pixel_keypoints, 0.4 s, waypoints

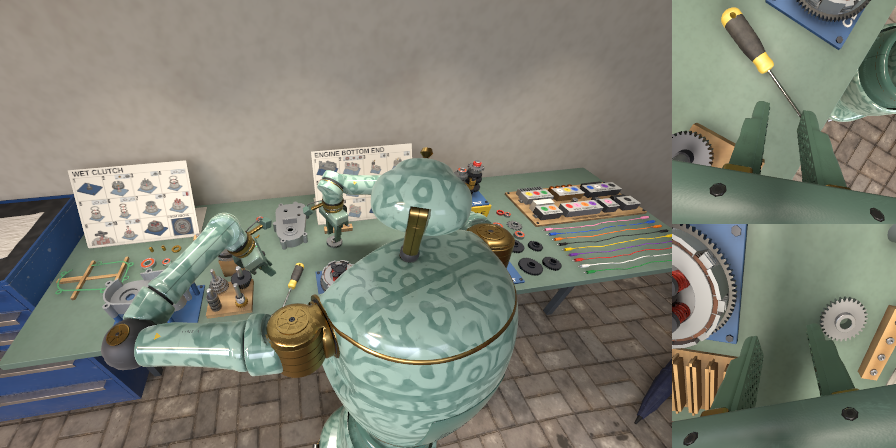R -7 36 1066, 2 74 67, -54 -55 63, 37. L -196 129 899, 37 55 75, 47 59 -66, 25. Base. Camera 865, -1 -75 -67

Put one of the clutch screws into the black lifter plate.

R491444582493487584492479570 L409534500435572500430556500 B500500499
